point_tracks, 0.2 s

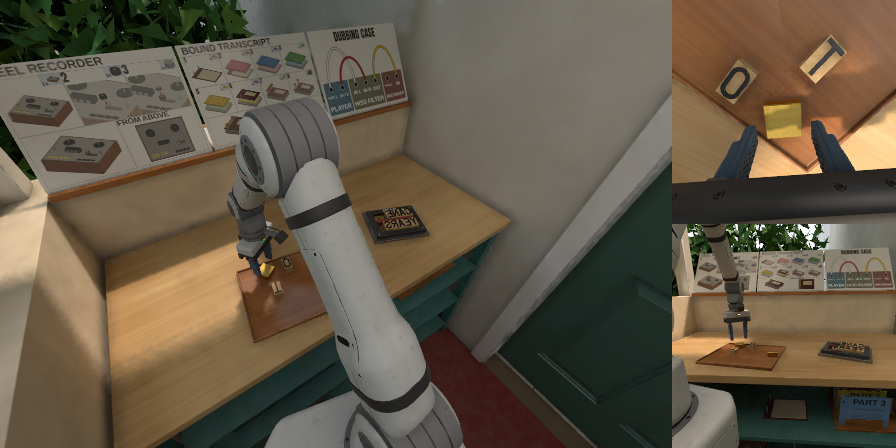R -213 114 815, 0 73 68, -33 64 -69, 54. Base. Camera 695, 0 -73 -68
0: (253.7, 232.8, 0.734)
1: (268.1, 253.0, 0.841)
2: (255.2, 271.7, 0.790)
base: (0.000, 0.000, 0.000)

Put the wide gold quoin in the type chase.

0: (253.9, 233.4, 0.735)
1: (268.3, 253.4, 0.842)
2: (255.3, 272.1, 0.791)
